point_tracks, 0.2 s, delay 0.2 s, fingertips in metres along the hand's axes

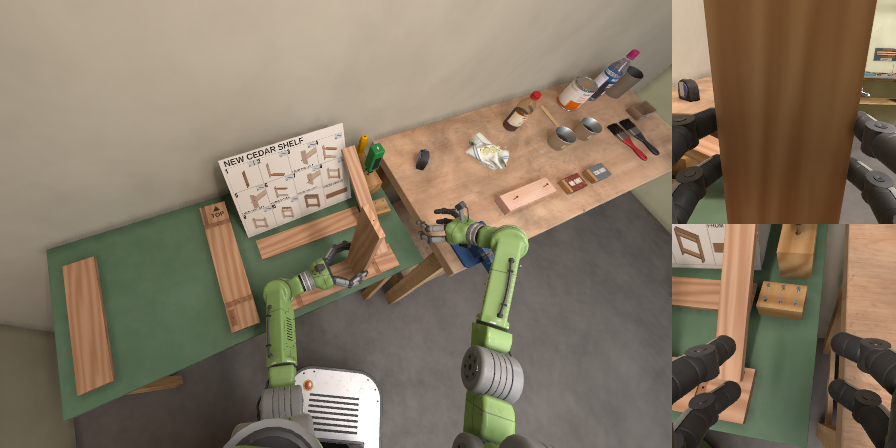R 297 -5 961, -51 -20 83, 81 -44 39, 64, tips 18 -40 146, 18 40 147, -18 40 146, -18 -40 147. L 63 113 951, 91 -36 21, 41 84 -36, 82, tips 18 50 146, 18 -48 146, -18 -48 146, -18 50 146. Base. Camera 1035, 11 -43 -90
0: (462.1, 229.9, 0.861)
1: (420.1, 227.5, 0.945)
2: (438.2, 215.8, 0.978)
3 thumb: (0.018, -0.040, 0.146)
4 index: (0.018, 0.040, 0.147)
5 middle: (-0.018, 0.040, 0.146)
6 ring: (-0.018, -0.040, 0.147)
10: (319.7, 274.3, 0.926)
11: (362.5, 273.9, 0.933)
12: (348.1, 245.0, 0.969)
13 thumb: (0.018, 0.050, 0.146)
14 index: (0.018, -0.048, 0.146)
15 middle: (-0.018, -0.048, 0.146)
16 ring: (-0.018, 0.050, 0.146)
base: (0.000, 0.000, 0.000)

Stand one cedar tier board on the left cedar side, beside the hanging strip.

0: (423.9, 224.1, 0.892)
1: (389.2, 226.2, 0.986)
2: (409.1, 217.0, 1.016)
4 index: (0.018, 0.039, 0.147)
6 ring: (-0.018, -0.041, 0.147)
10: (319.6, 274.3, 0.925)
11: (361.3, 271.7, 0.935)
12: (349.1, 246.9, 0.966)
13 thumb: (0.018, 0.020, 0.142)
14 index: (0.018, -0.004, 0.136)
15 middle: (-0.018, -0.003, 0.137)
16 ring: (-0.018, 0.004, 0.136)
